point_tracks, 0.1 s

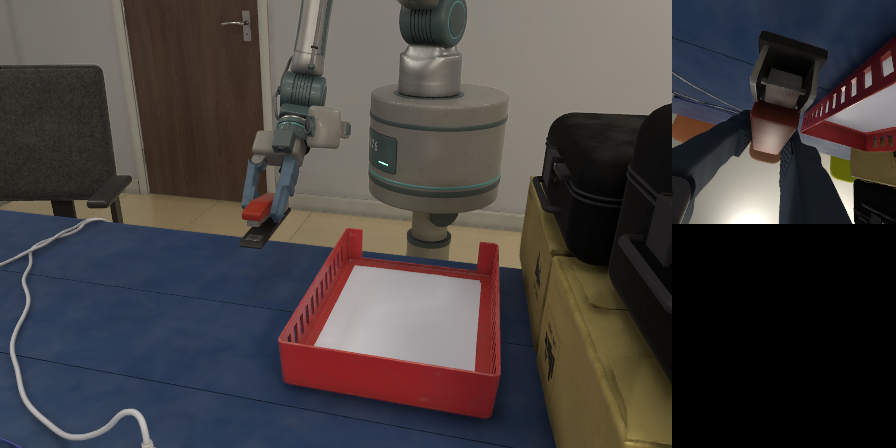R -103 -20 904, -17 88 -45, 97 9 -21, 30. Camera 479, 0 -92 -40
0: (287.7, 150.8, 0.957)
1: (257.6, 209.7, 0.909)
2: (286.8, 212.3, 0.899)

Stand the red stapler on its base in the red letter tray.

0: (315.9, 153.8, 0.935)
1: (295.5, 215.1, 0.883)
2: (307.7, 216.2, 0.879)
